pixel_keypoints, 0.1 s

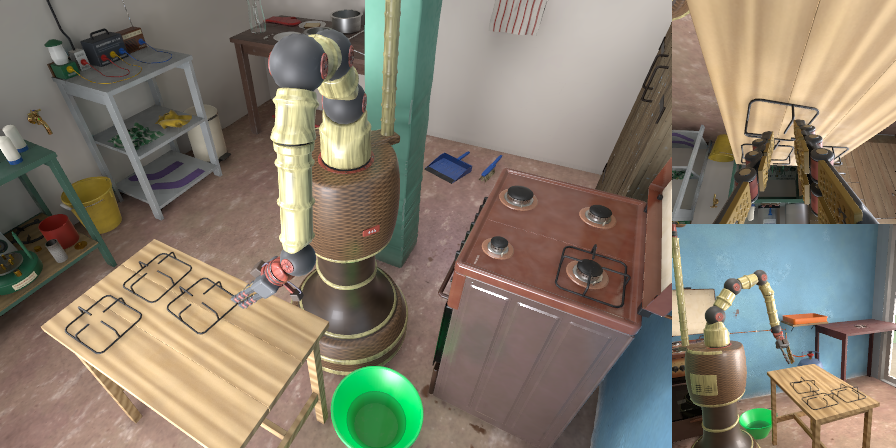R -254 197 1133, -60 43 68, -33 64 -70, 24. Base. Camera 1658, -4 -75 -66

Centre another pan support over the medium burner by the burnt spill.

R407591505394599511385616513 B500500500
